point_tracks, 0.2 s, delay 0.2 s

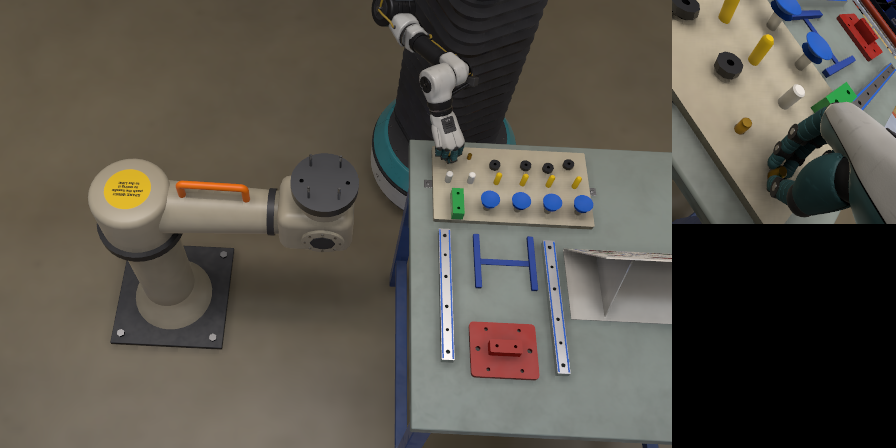R 304 -192 1973, -3 47 88, 39 82 -43, 4, tips 15 38 124, 24 57 125, 6 57 125, -10 40 64, -21 39 58. Base. Camera 2524, 2 -47 -88
0: (454.6, 126.4, 1.867)
1: (445.0, 149.0, 1.978)
2: (449.0, 155.8, 1.968)
3: (0.015, 0.038, 0.124)
4: (0.024, 0.057, 0.125)
5: (0.006, 0.057, 0.125)
6: (-0.010, 0.040, 0.064)
7: (-0.021, 0.039, 0.058)
base: (0.000, 0.000, 0.000)

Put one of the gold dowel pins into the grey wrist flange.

0: (452.7, 120.3, 1.838)
1: (443.6, 144.1, 1.948)
2: (446.8, 149.9, 1.940)
3: (0.016, 0.049, 0.121)
4: (0.023, 0.051, 0.123)
5: (0.006, 0.051, 0.122)
6: (-0.010, 0.040, 0.060)
7: (-0.020, 0.039, 0.055)
